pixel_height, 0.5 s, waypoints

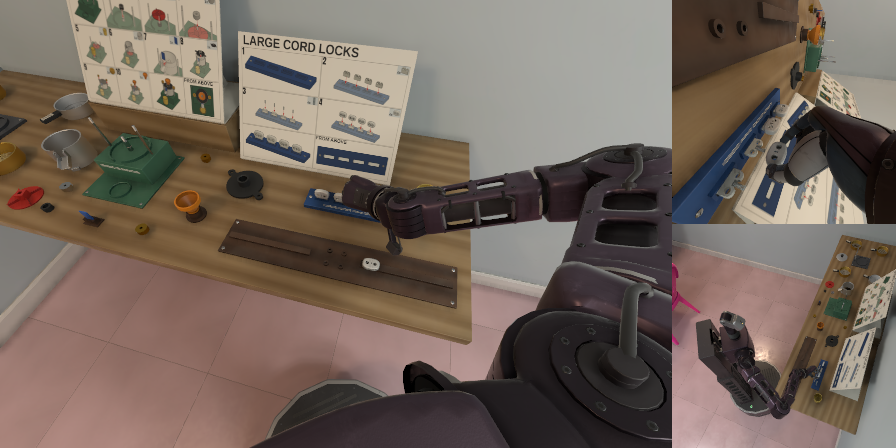R 55 488 429, 19 63 75, -97 0 25, 19, tips 13 17 104, 13 60 105, 6 37 56, -8 35 50, -18 34 45. Base. Head -22 54. Camera 551, 0 81 58, 100 0 0

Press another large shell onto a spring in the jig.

R360196055499500500485t500506499i501495499m500500500r500500500l500500500
